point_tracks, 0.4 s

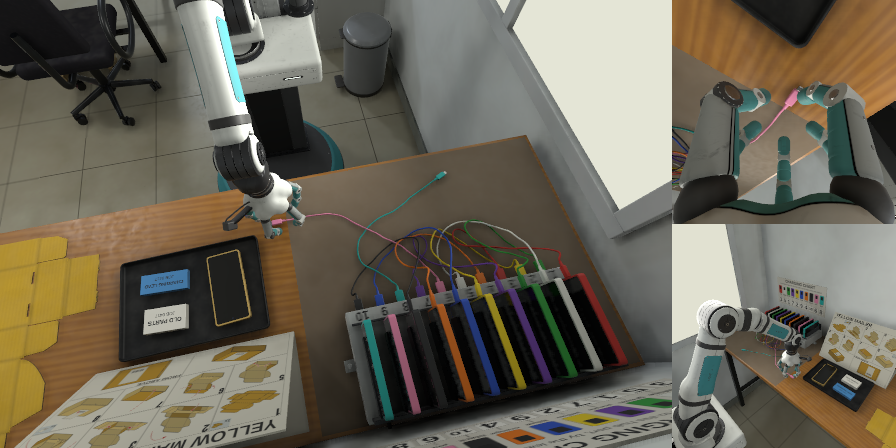R -130 -21 813, 13 36 92, 16 -93 34, 61, tips 0 -38 147, 37 -12 147, 22 31 146, -23 31 147, -37 -12 147. Base. Camera 1599, -2 -39 -92
0: (264.0, 191.4, 0.703)
1: (276.8, 230.0, 0.799)
2: (284.0, 198.7, 0.827)
3: (0.000, -0.038, 0.147)
4: (0.037, -0.012, 0.147)
5: (0.022, 0.031, 0.146)
6: (-0.023, 0.031, 0.147)
7: (-0.037, -0.012, 0.147)
base: (0.000, 0.000, 0.000)

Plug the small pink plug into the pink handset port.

0: (267.7, 195.8, 0.721)
1: (280.7, 232.9, 0.817)
2: (286.5, 202.1, 0.845)
4: (0.037, -0.012, 0.146)
6: (-0.024, 0.032, 0.146)
